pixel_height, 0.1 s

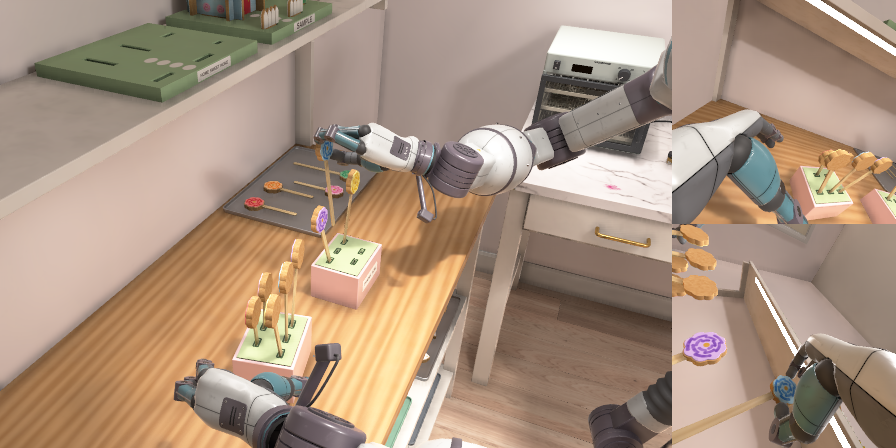R -8 489 1057, -90 14 42, -39 -72 -58, 25, tips 24 26 136, 24 91 137, 8 51 79. L -92 625 603, 11 57 81, 99 0 -13, 119, tips 21 14 152, 30 -130 154, 6 -130 154. Base. Camera 786, 2 53 85, 100 -3 0

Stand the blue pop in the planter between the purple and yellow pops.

R333159278504497512485t500503500i501497499m500500499 L252378162t500500500i500500500m500500500 B500500500
